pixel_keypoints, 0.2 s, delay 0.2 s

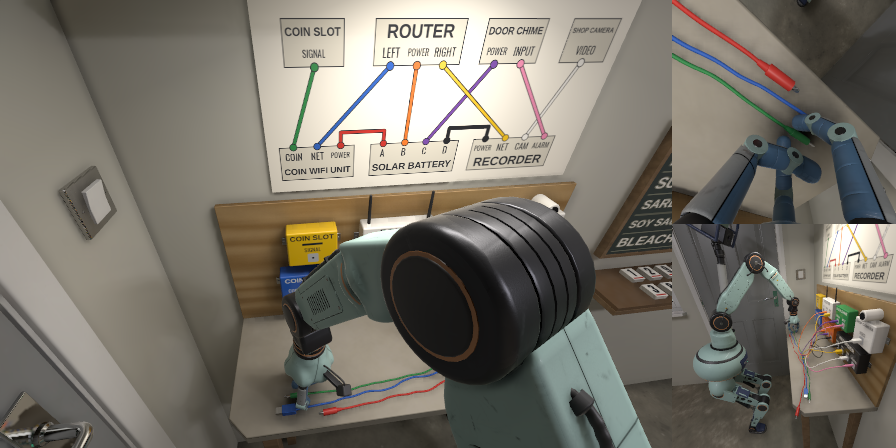R -57 352 644, -5 84 54, -95 12 -28, 27, tips 0 28 102, 17 10 147, -16 9 146. Base. Head -8 34. Camera 1428, 0 -83 -56

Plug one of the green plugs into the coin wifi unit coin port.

R473695500480742497464748503t500500500i490494497m510495498 E500501
